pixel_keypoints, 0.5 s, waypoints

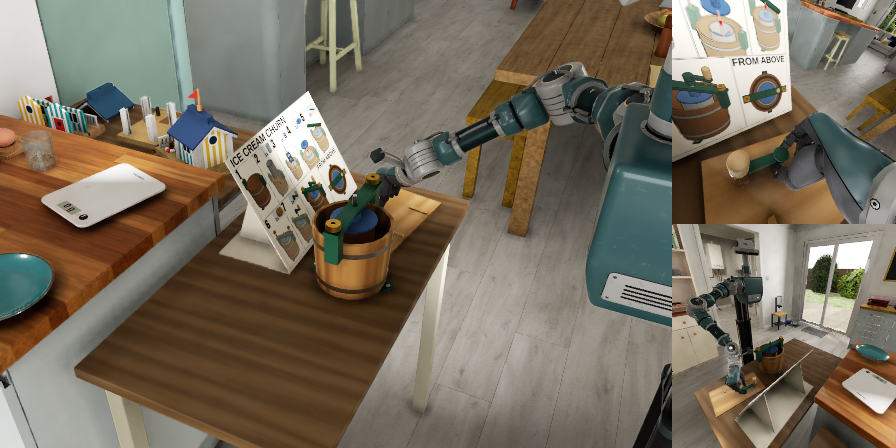R 93 -45 1589, -35 81 48, -19 -56 81, 11, tips 15 28 124, 15 63 125, 7 44 65, -9 41 57, -21 41 52. Base. Camera 890, 2 -83 -56

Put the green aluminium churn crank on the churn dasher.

R556401494538466497536460492t501514496i502486496m499501498r499502499l500500500 B500500500
